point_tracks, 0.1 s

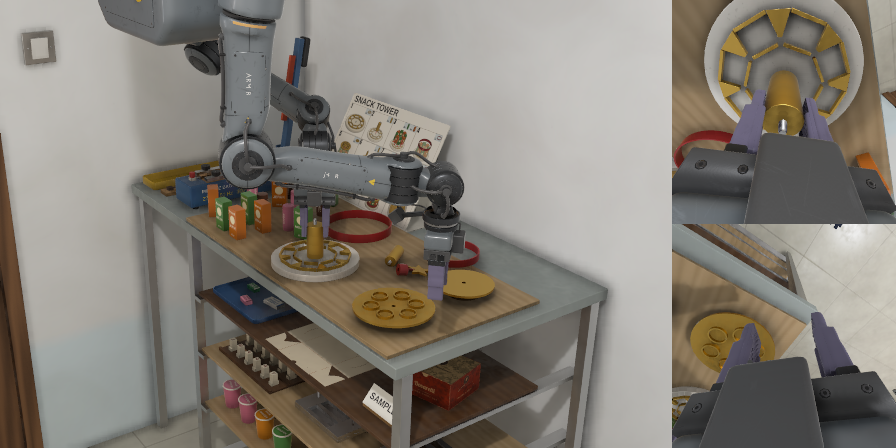R 195 118 1757, -1 92 38, -22 37 -90, 57. L -49 15 2165, -1 93 38, -100 -2 3, 39. Base. Camera 935, 1 -92 -38
0: (439.7, 227.0, 1.712)
1: (439.0, 276.3, 1.792)
2: (434.1, 293.5, 1.723)
10: (314.0, 181.6, 2.119)
11: (301.6, 229.3, 2.165)
12: (326.6, 229.8, 2.164)
base: (0.000, 0.000, 0.000)

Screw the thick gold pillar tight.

0: (439.4, 227.0, 1.712)
1: (438.7, 276.3, 1.792)
2: (433.7, 293.5, 1.723)
10: (313.6, 181.5, 2.120)
11: (304.0, 227.0, 2.178)
12: (323.4, 231.4, 2.154)
